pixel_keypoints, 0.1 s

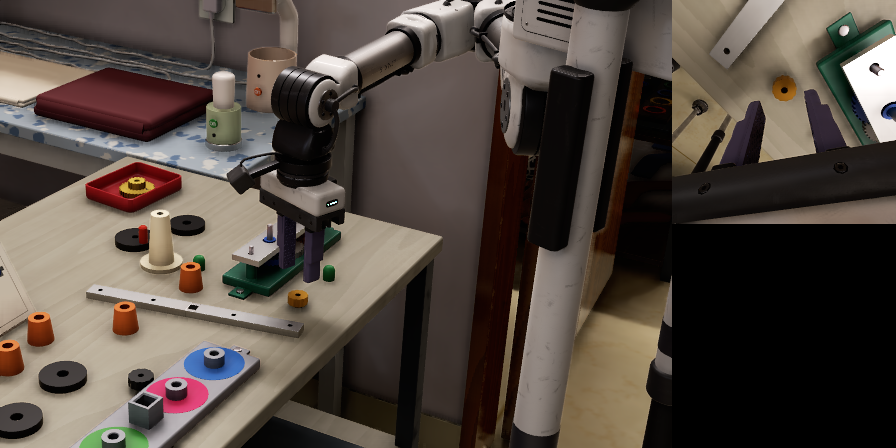R -47 52 1425, -5 90 42, -66 -35 67, 38. Base. Camera 716, 4 -90 -43

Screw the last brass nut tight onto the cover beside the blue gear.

R466430500483566507442552493
